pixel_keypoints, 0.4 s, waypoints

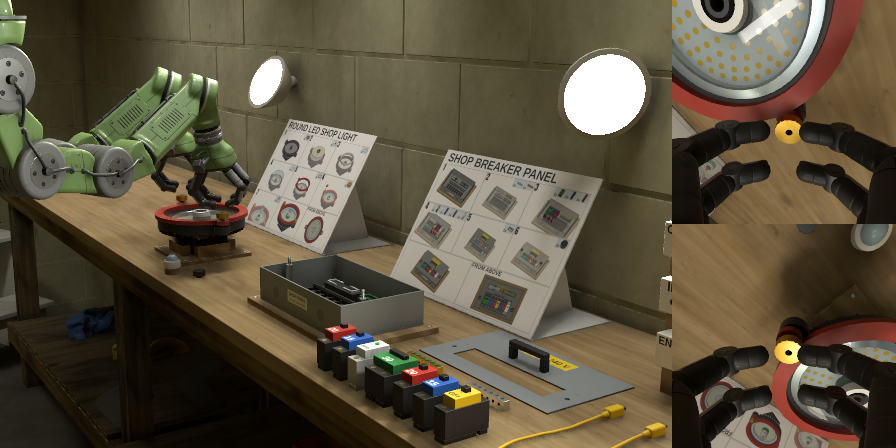R -245 -40 2042, 16 91 38, -96 6 26, 21, tips 18 -19 131, 18 18 130, -18 18 130, -18 -18 130. L -367 -82 2234, 12 93 36, -99 12 2, 21, tips 18 19 130, 18 -19 131, -18 -19 131, -18 18 131. Base. Camera 544, 0 -98 -22

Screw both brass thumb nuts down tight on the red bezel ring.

R381395504395471508379477492t500500499i500500500m500500500r500499500 L342377504339454491354447508i500500500m500499500r500500500 B500500500
